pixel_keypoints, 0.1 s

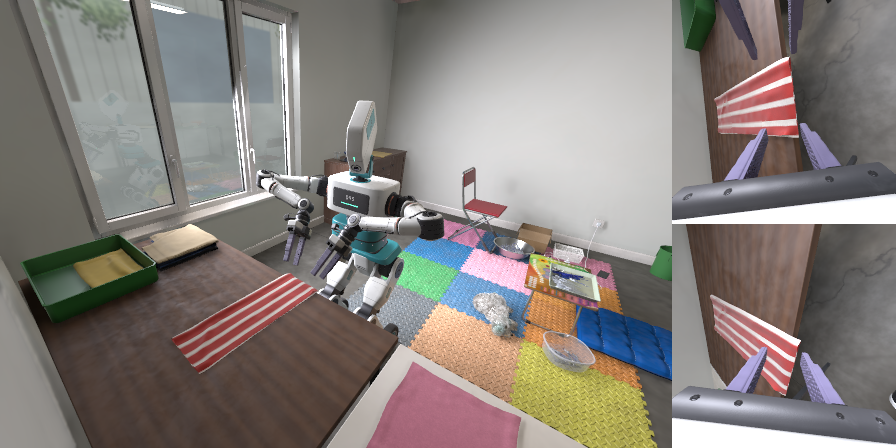R -194 160 1221, -22 93 -28, 44 35 83, 62. L -70 202 1134, -60 80 -2, 44 35 83, 60. Base. Camera 1478, 3 -91 -41

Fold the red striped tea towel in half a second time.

R462514499449550500460556500 L500538499487576500477571500 B491500500
